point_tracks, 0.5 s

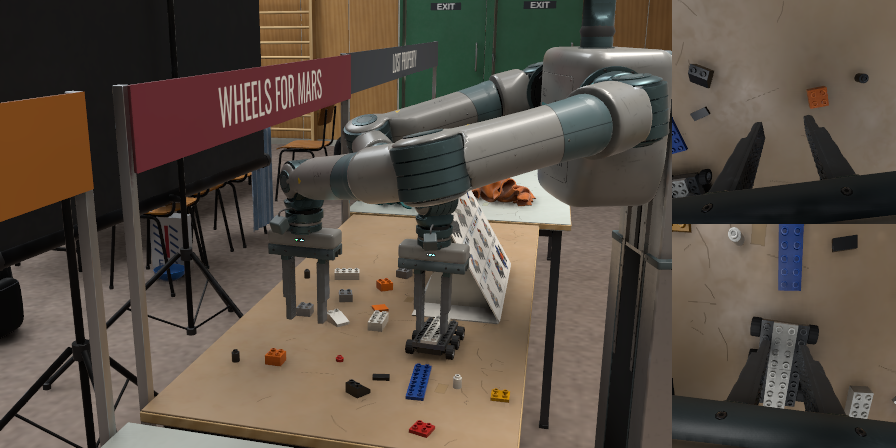R 188 198 1449, 1 97 26, -93 -8 35, 36. L -55 169 1392, 1 97 26, -94 -8 34, 52. Base. Camera 623, -1 -97 -26
0: (432.4, 265.9, 1.418)
1: (444.8, 326.0, 1.440)
2: (417.1, 322.2, 1.459)
10: (304.3, 251.9, 1.361)
11: (288.3, 310.3, 1.405)
12: (323.4, 315.0, 1.380)
base: (0.000, 0.000, 0.000)

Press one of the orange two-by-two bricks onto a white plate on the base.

0: (386.2, 238.9, 1.489)
1: (401.3, 298.1, 1.501)
2: (370.5, 291.8, 1.538)
10: (304.2, 252.2, 1.362)
11: (288.3, 310.7, 1.405)
12: (323.4, 315.3, 1.381)
